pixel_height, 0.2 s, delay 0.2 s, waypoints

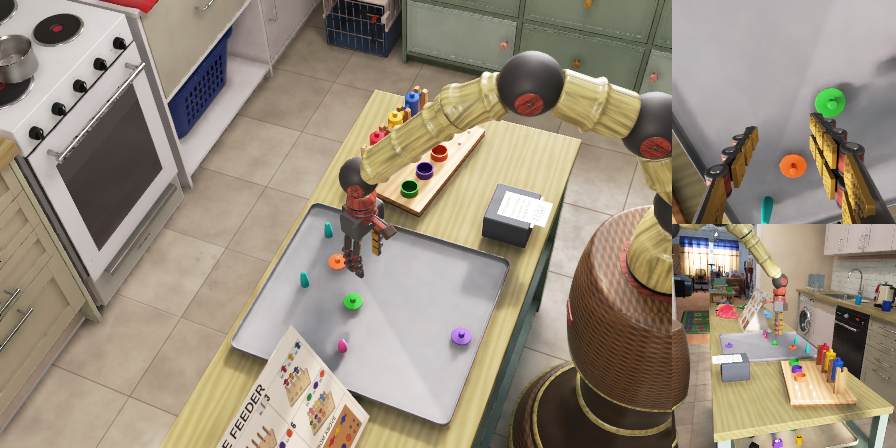R -41 1485 1102, 1 100 1, -69 1 -72, 59. Base. Camera 1580, -6 77 63, 100 7 0

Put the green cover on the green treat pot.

R351284083499482501500 B500500500
